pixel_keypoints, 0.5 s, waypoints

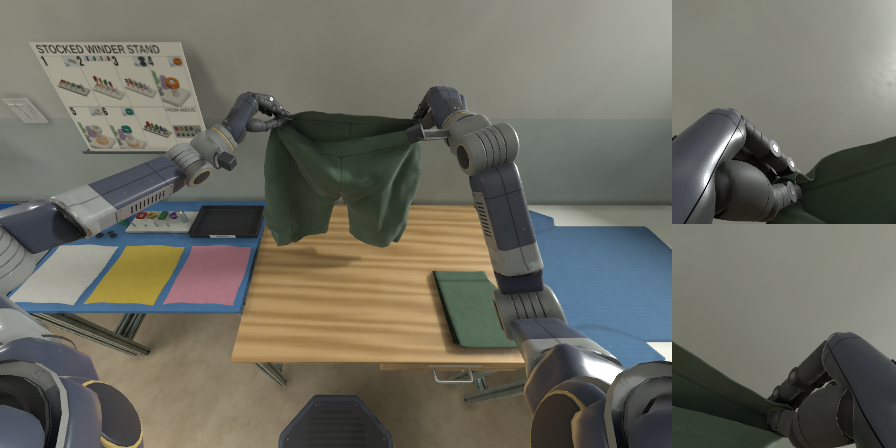R 198 -251 571, -13 -10 99, 3 -100 -9, 0, tips 14 39 125, 22 49 125, 6 49 126, -12 47 122, -28 49 110. L -129 -258 574, 71 -20 67, -13 91 40, 0, tips 15 -41 125, 22 -53 126, 3 -50 125, -12 -47 122, -28 -48 110. Base. Head 0 49. Camera 965, 0 -66 -75

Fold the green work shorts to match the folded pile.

R611304600582340580584324578t505536481i497481490m499489493r500500500 L412318574454334578454322579t505463480i497522490m502509495 B500500500 E500500
